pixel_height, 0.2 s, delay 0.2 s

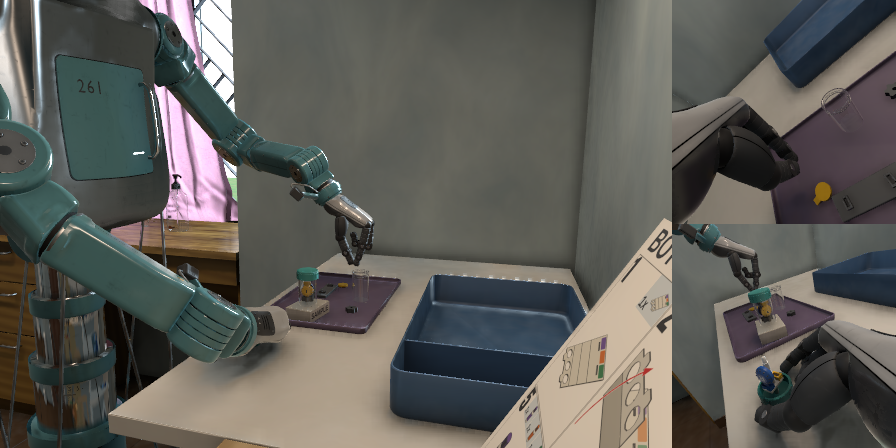R -134 314 779, -37 57 74, 89 -2 45, 32, tips 16 15 124, 15 79 125, 6 44 74. L 39 259 1073, 0 100 0, -98 0 21, 0, tips 14 -41 123, 18 -52 126, 6 -44 68. Base. Camera 326, 0 17 99, 100 0 0

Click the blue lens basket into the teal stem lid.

R250336012500500500493t499505500i500495500m500500499 L351261063494491500501t500505500i499495500m500501504
